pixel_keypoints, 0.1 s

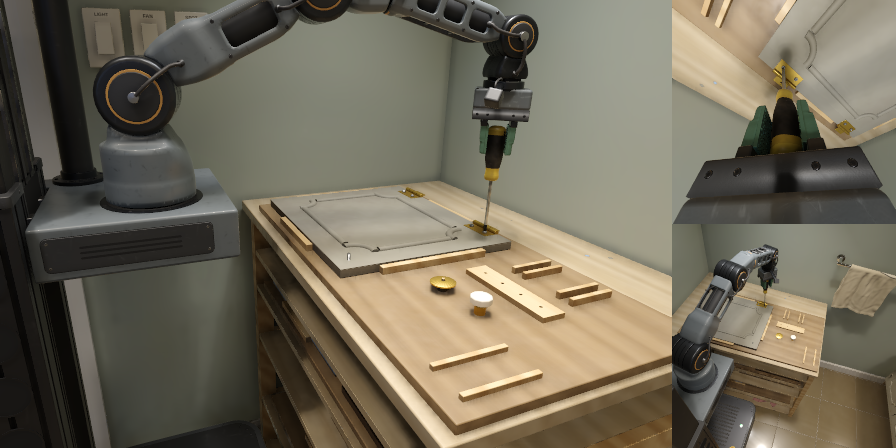R 293 -143 896, -2 94 33, -97 -10 23, 32. Base. Camera 362, 1 -94 -33

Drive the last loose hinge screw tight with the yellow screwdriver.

R666284500663386504651385496 B500500500
